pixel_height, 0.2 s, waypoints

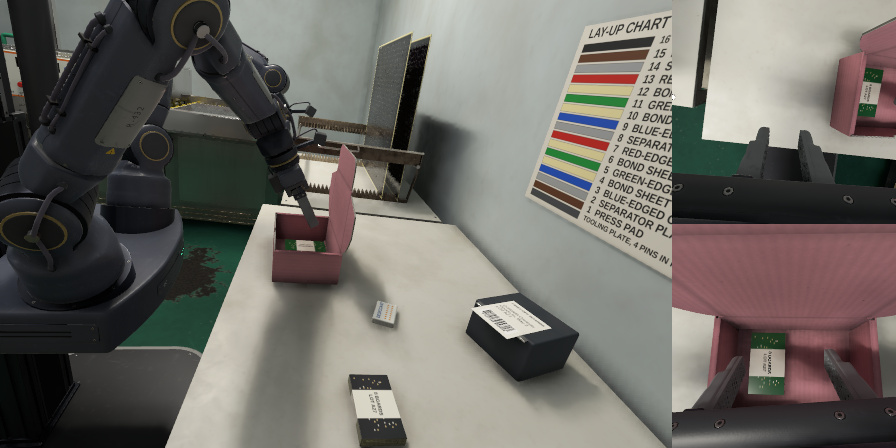R -22 281 737, 48 87 12, 24 0 -97, 82. L -109 240 951, 20 97 -15, 15 -18 -97, 30. Base. Camera 392, 5 37 93, 99 -14 0

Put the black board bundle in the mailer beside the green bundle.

R308218119498481502502 L283167153500500500500 B500500500
